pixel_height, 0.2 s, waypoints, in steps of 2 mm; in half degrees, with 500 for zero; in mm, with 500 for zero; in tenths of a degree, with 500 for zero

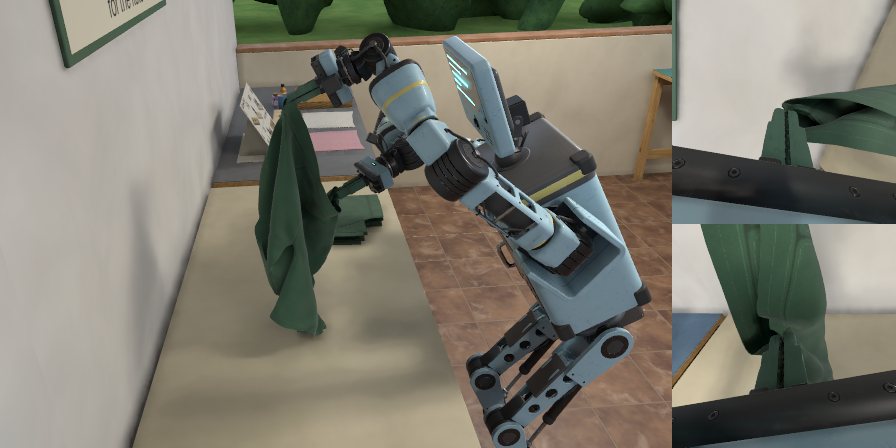R -7 602 1345, -86 34 -38, -40 0 92, 3. L -105 345 1288, -90 43 2, 43 90 7, 2. Base. Camera 1764, -1 46 89, 100 3 0

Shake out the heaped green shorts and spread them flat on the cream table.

R340192581500500500536 L293097710500500500498
